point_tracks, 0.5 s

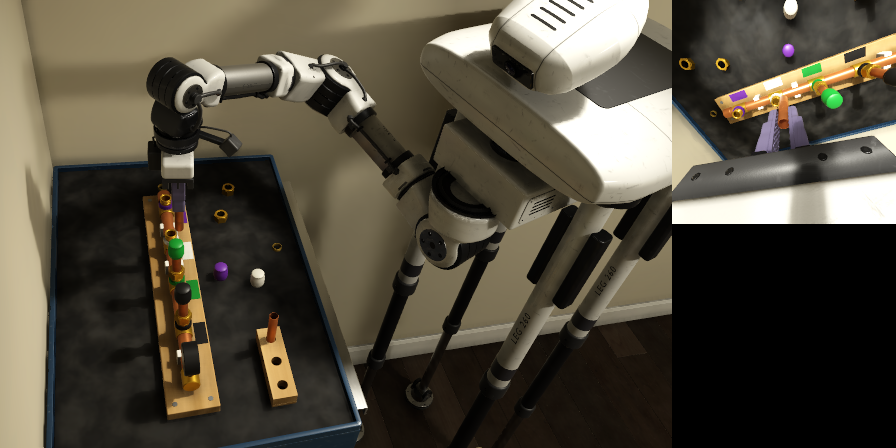R -264 -40 1084, -15 71 68, 17 70 -69, 13. Base. Camera 923, 15 -71 -69
0: (176.5, 142.1, 1.002)
1: (177.6, 192.6, 1.096)
2: (177.7, 206.0, 1.072)
base: (0.000, 0.000, 0.000)

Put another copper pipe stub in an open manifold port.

0: (166.7, 142.3, 1.026)
1: (168.2, 194.2, 1.115)
2: (168.9, 202.2, 1.101)
